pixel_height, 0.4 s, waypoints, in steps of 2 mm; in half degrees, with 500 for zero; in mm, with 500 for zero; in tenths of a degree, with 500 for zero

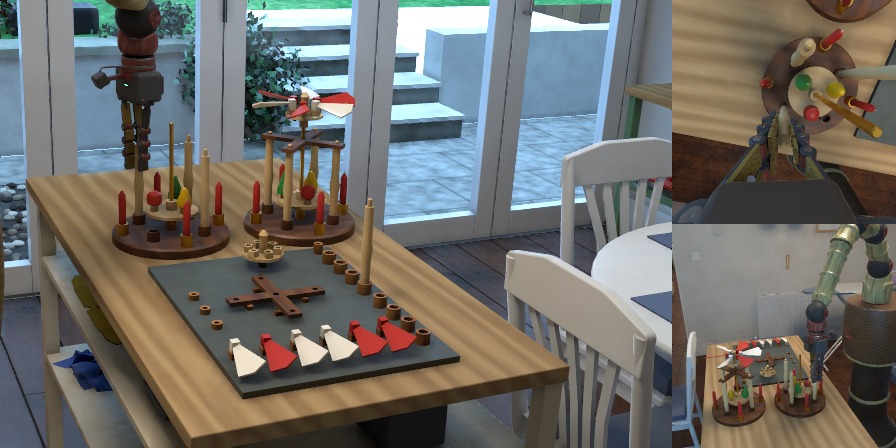R -352 609 2033, 0 100 0, 65 0 -76, 15. Base. Camera 1561, 2 33 94, 100 -5 0

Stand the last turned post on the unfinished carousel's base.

R138156478500500500514 B500500500
